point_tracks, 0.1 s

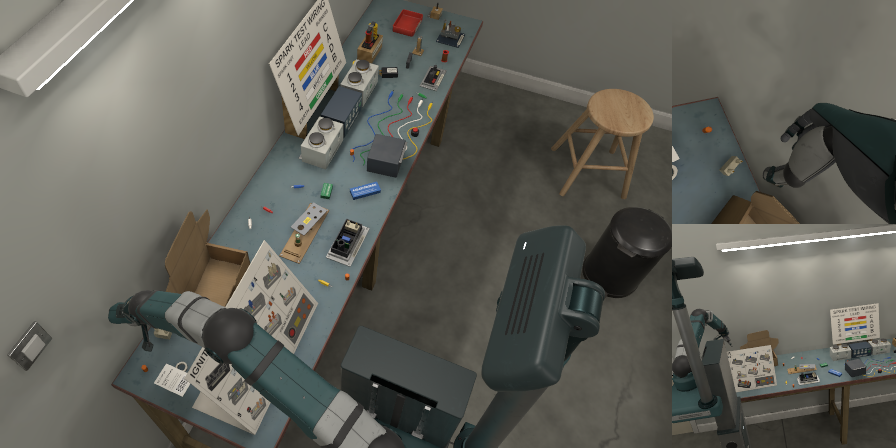R -514 247 1537, 12 26 96, -99 -7 14, 30, tips 15 16 124, 16 78 125, 6 43 74. Base. Camera 1614, 0 -57 -82
0: (114.7, 312.9, 1.422)
1: (145.6, 319.2, 1.534)
2: (127.5, 317.4, 1.541)
3: (0.015, 0.016, 0.124)
4: (0.016, 0.078, 0.125)
5: (0.006, 0.043, 0.074)
base: (0.000, 0.000, 0.000)

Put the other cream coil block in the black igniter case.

0: (118.4, 316.9, 1.448)
1: (148.5, 322.8, 1.560)
2: (130.7, 321.1, 1.567)
